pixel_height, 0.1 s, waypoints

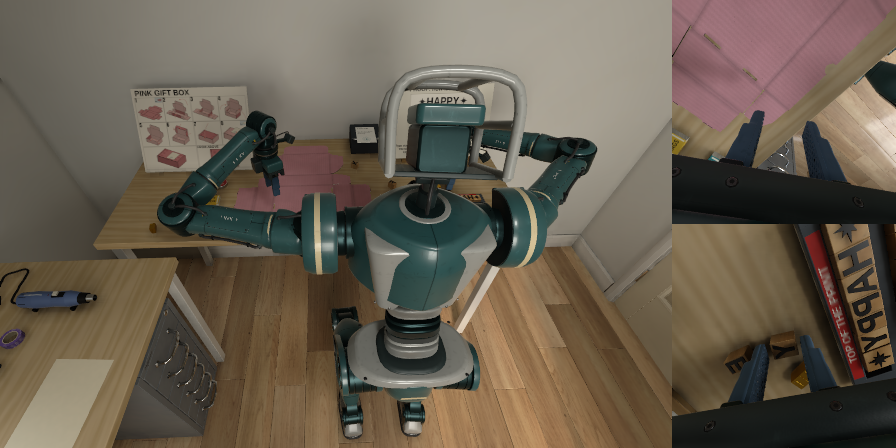R 403 773 937, -1 100 1, -18 0 -98, 35. L -198 659 783, -1 100 -1, 53 0 -85, 42. Base. Camera 801, -1 72 69, 100 1 0

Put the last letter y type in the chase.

R448182026500500500484 L272186142500501500500 B500500500
